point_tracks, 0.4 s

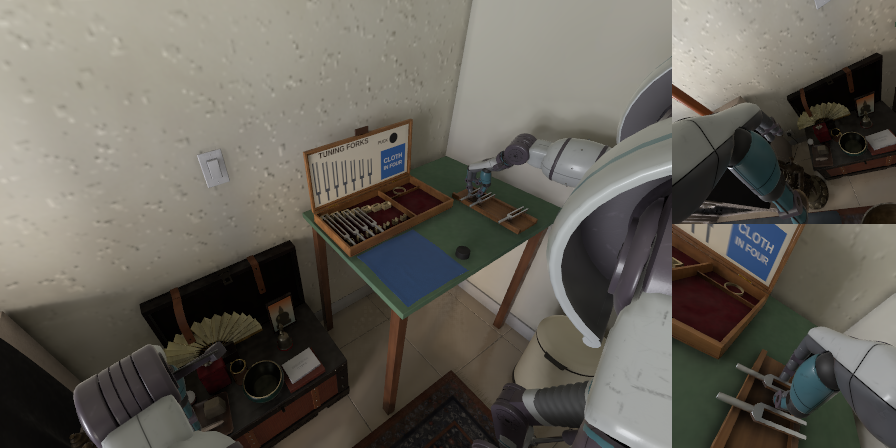R 562 -132 1290, 5 79 62, -48 -52 70, 6, tips 22 38 153, 24 75 155, 8 54 90. L -293 314 577, 5 79 61, 73 39 -56, 119, tips 21 13 152, 30 -130 154, 6 -130 154. Base. Camera 748, -5 -79 -61
0: (481.0, 163.5, 1.216)
1: (476.5, 191.7, 1.281)
2: (471.5, 188.8, 1.299)
3: (0.022, 0.038, 0.153)
4: (0.024, 0.075, 0.155)
5: (0.008, 0.054, 0.090)
10: (145.3, 362.2, 0.504)
11: (191.3, 425.3, 0.539)
12: (156.7, 371.9, 0.616)
13: (0.021, 0.013, 0.152)
14: (0.030, -0.130, 0.154)
15: (0.006, -0.130, 0.154)
base: (0.000, 0.000, 0.000)

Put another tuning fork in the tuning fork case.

0: (481.5, 156.9, 1.196)
1: (476.4, 185.5, 1.263)
2: (472.4, 183.3, 1.277)
3: (0.023, 0.054, 0.148)
4: (0.027, 0.060, 0.150)
5: (0.008, 0.054, 0.084)
10: (145.3, 362.2, 0.504)
11: (191.3, 425.3, 0.539)
12: (156.6, 371.9, 0.616)
